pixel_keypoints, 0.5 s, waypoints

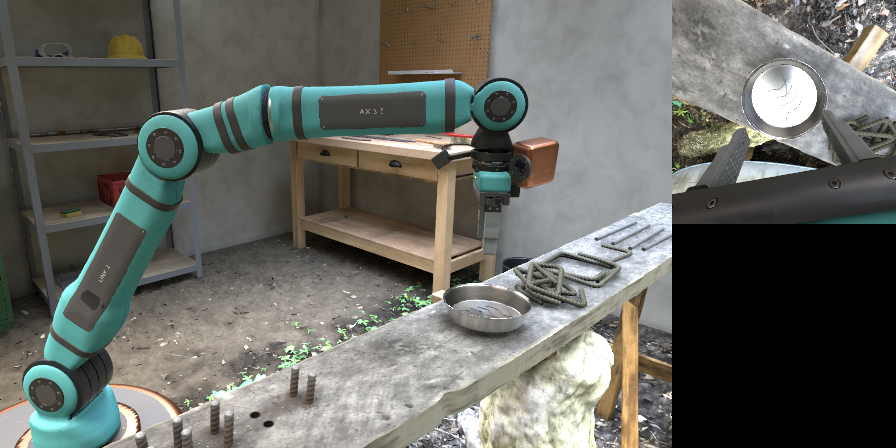R 256 26 877, 1 96 27, 16 -27 95, 80. Camera 419, -1 -96 -27

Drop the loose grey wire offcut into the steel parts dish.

done
